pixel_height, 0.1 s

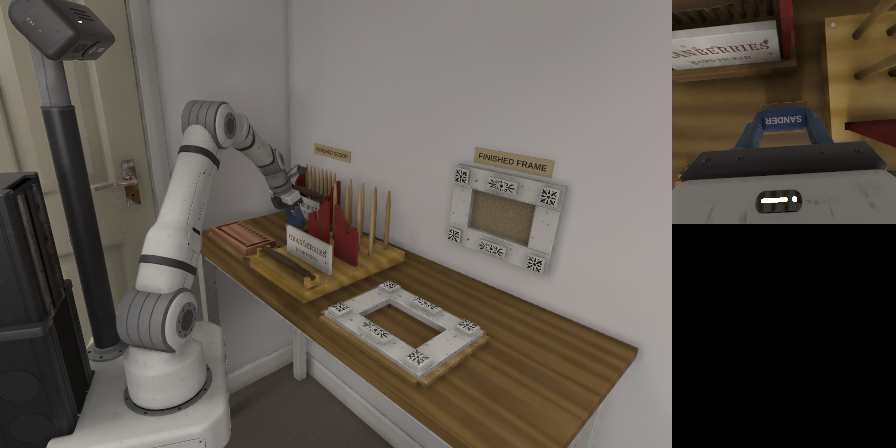R -122 493 1304, 31 91 27, 66 0 -75, 55. Base. Camera 564, 1 36 93, 100 -2 0

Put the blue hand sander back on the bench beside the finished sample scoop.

R298224044501500500490 B500500500
